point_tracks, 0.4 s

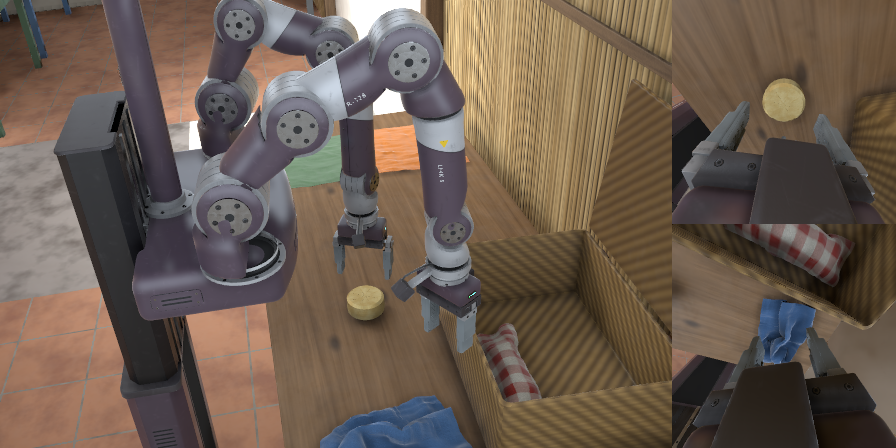R 186 180 1162, 8 83 54, 65 37 -66, 62. L 61 96 1508, 7 84 54, 96 10 -27, 94. Base. Camera 1011, -8 -84 -54
0: (447.2, 274.1, 1.097)
1: (428.6, 320.1, 1.189)
2: (466.0, 343.3, 1.135)
10: (360.9, 221.0, 1.443)
11: (389.3, 270.7, 1.493)
12: (338.2, 264.7, 1.524)
base: (0.000, 0.000, 0.000)

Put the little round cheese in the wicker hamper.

0: (437.4, 287.0, 1.092)
1: (423.8, 330.9, 1.186)
2: (451.4, 357.8, 1.127)
10: (361.0, 230.8, 1.448)
11: (390.0, 275.3, 1.511)
12: (337.5, 278.2, 1.516)
